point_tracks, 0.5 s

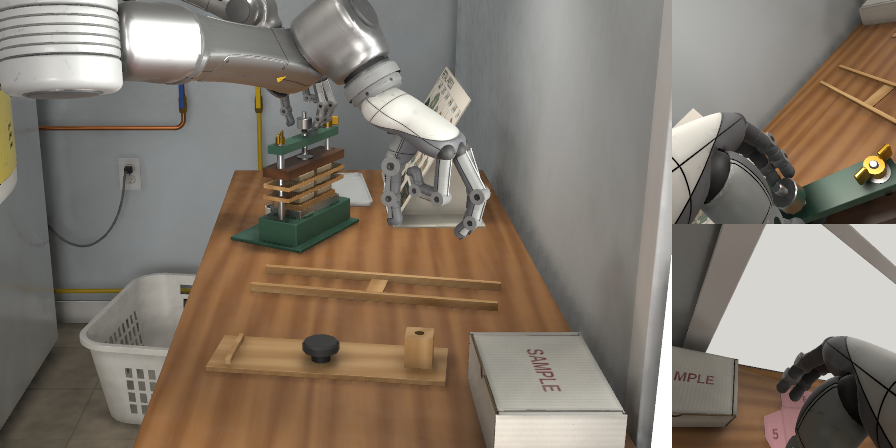R 105 -7 1122, 0 95 31, 87 15 -47, 66, tips 12 10 134, 26 92 136, 7 92 135, -11 44 71. L -63 -202 1957, -1 95 31, -94 -11 31, 39, tips 14 -23 134, 25 -79 135, 6 -79 135, -11 -44 71. Base. Camera 639, 0 -95 -31
0: (432.1, 110.4, 1.085)
1: (394.6, 210.9, 1.142)
2: (465.0, 222.3, 1.102)
3: (0.012, 0.010, 0.134)
4: (0.026, 0.092, 0.136)
5: (0.007, 0.092, 0.135)
6: (-0.011, 0.044, 0.071)
10: (303.0, 57.5, 1.920)
11: (288.5, 118.1, 1.966)
12: (317.0, 120.6, 1.948)
13: (0.014, -0.023, 0.134)
14: (0.025, -0.079, 0.135)
15: (0.006, -0.079, 0.135)
16: (-0.011, -0.044, 0.071)
base: (0.000, 0.000, 0.000)

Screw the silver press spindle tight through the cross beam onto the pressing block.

0: (432.5, 110.6, 1.086)
1: (394.9, 211.1, 1.143)
2: (465.4, 222.5, 1.102)
10: (303.1, 57.7, 1.918)
11: (289.6, 121.0, 1.942)
12: (317.2, 118.2, 1.968)
13: (0.014, -0.024, 0.134)
14: (0.026, -0.078, 0.135)
15: (0.006, -0.079, 0.136)
16: (-0.011, -0.043, 0.071)
